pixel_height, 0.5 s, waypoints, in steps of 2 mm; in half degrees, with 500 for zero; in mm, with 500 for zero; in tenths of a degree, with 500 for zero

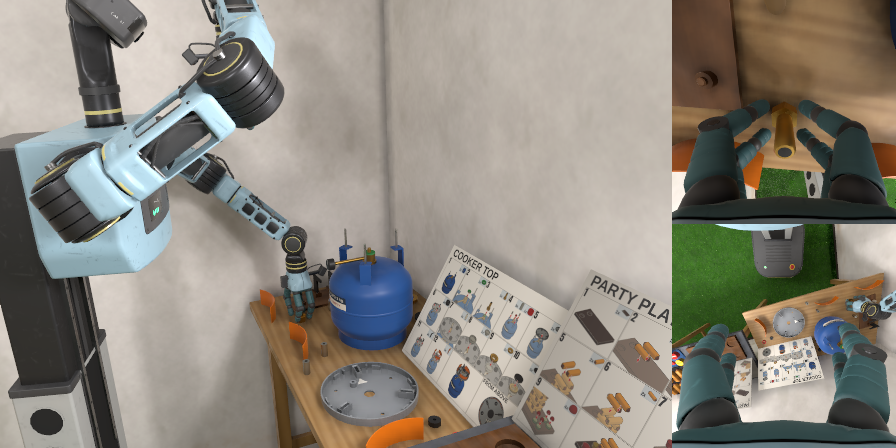R -180 128 1051, 0 100 0, -9 0 100, 112, tips 19 -66 131, 19 66 131, -19 66 131, -19 -66 131. L -144 741 1474, -1 100 -1, 46 -1 -89, 29, tips 19 23 131, 19 -23 131, -19 -23 131, -19 23 131. Base. Camera 1466, -2 31 95, 100 5 0

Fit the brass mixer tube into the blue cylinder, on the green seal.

R241117669 L299314358500500500501t500500500i500500500m500500500r500500500 B500500500
